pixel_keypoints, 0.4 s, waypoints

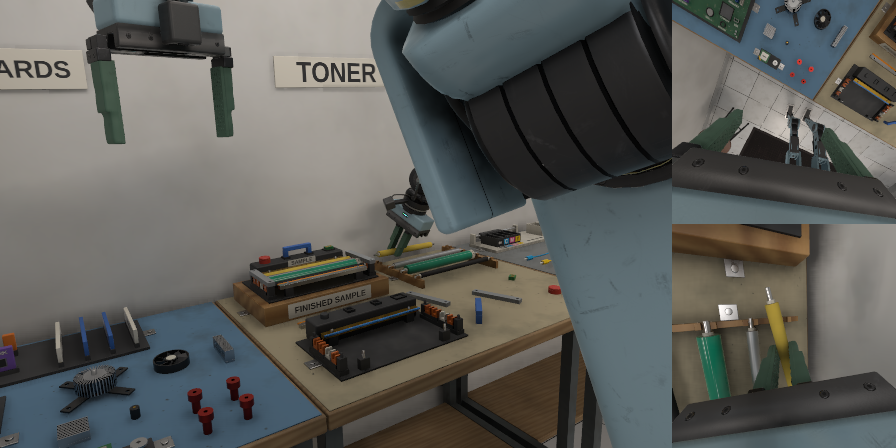R 155 65 1244, -32 84 43, -62 -53 58, 15. L -166 -98 491, 5 98 21, 69 -18 70, 110. Base. Camera 384, -5 -98 -21

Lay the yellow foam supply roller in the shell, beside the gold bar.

R573457401555524415548513412 L324170499 B500500500
